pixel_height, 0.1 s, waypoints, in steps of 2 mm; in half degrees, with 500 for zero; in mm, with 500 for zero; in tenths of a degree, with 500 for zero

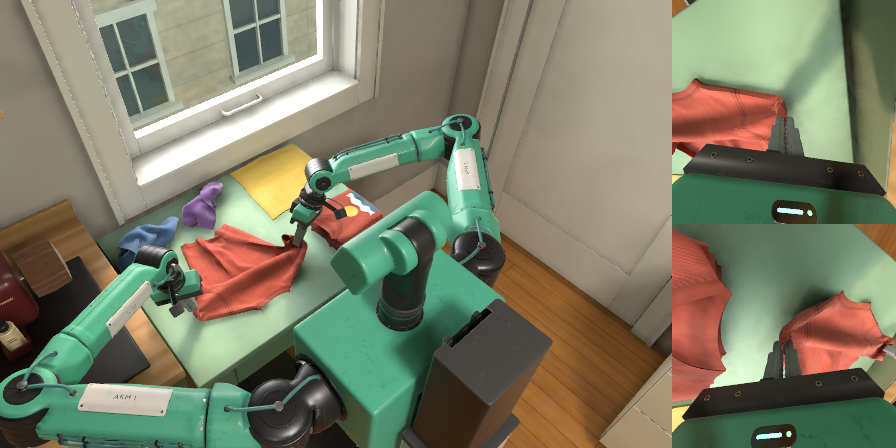R -97 1106 949, -30 92 -25, -35 -35 -87, 4. L -351 1110 736, 15 98 12, -96 18 -20, 3. Base. Camera 1912, 0 74 67, 100 -1 0

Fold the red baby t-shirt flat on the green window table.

R298240400498499503499 L191306399502500498497 B500500500
